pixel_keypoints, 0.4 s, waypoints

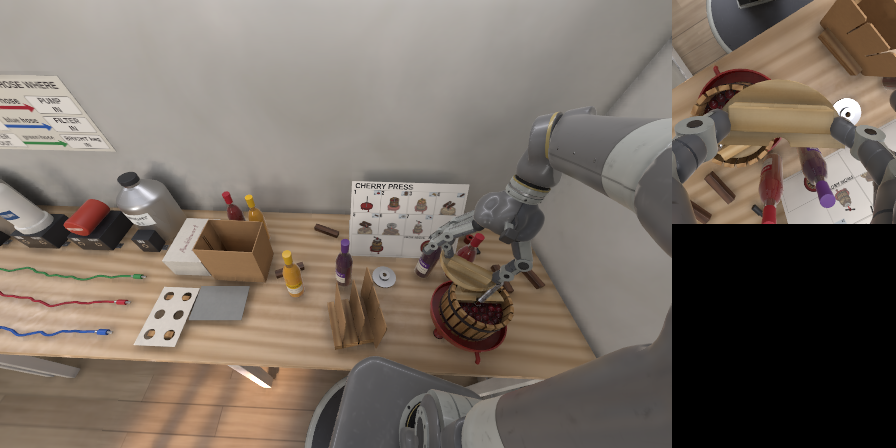R 309 85 551, -17 78 61, -81 -46 36, 83, tips 0 -57 176, 30 95 176, 0 50 178, -30 97 176. Base. Camera 841, 0 -65 -76

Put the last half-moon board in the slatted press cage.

R706514452697589469652572434t500524497i500500500m500465492r500500500 B500500500
